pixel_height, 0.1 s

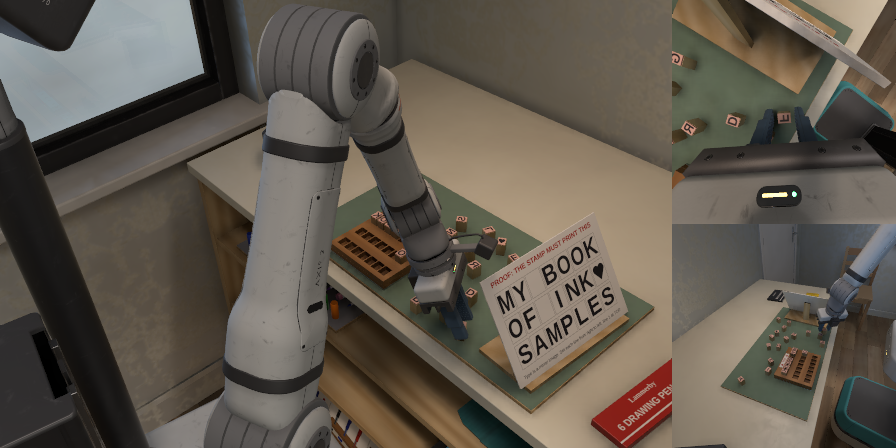R 129 835 794, 33 94 -11, -31 0 -95, 30. Camera 876, -5 62 78, 100 8 0

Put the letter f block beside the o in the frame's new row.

R462324036500500500472
